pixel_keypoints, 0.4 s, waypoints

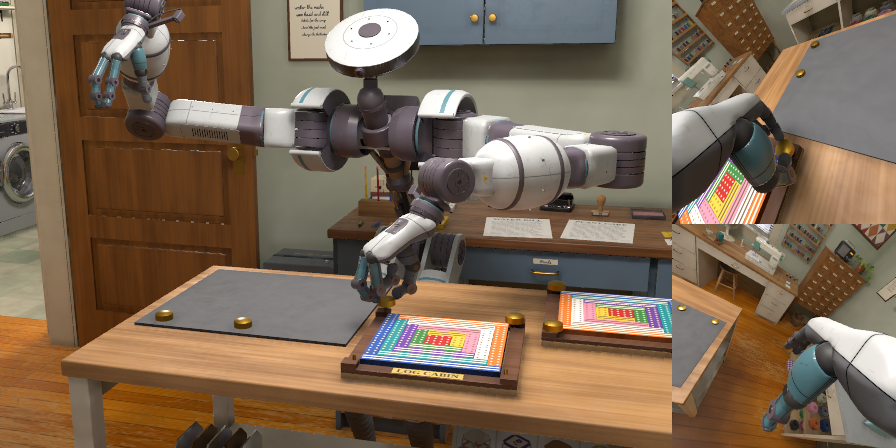R -487 -292 1830, 2 97 23, -46 21 -86, 119, tips 21 -14 152, 30 130 154, 6 130 155. L 95 144 1469, 1 97 22, 87 -12 47, 14, tips 25 -33 134, 26 -80 136, 9 -55 79. Base. Camera 1383, -1 -97 -23

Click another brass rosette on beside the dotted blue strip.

R287233500311308500269315500t500500500 L549529499553621497545623502t500493497i501508497m500500500 B500500500
